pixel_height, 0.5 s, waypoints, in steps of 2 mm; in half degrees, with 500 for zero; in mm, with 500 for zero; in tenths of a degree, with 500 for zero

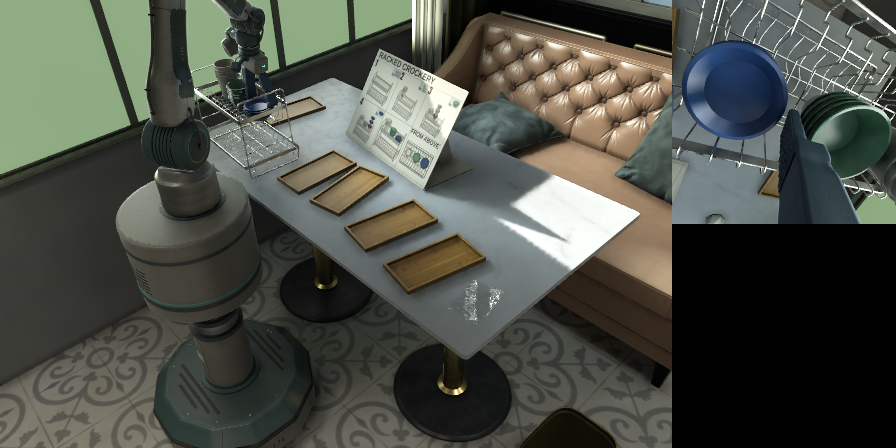R -317 760 1647, -12 98 13, -69 -18 70, 90. Base. Camera 1717, -4 62 79, 100 7 0

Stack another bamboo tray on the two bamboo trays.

R253069523496503497500 B500500500
